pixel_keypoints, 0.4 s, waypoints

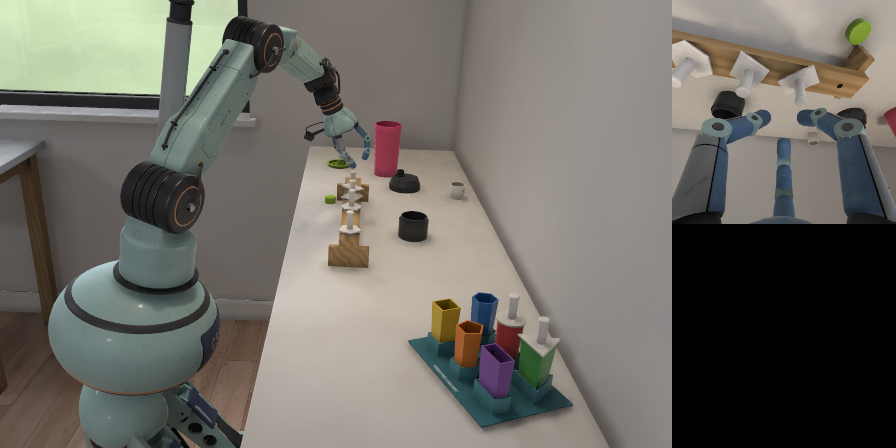R 53 -178 1772, 39 83 41, 31 -53 79, 36, tips 0 -26 147, 22 13 146, -22 13 147. Base. Camera 673, 3 -93 -38

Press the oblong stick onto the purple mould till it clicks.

R498348514513411516518399512t500500500i500500501m500500500 B500500500
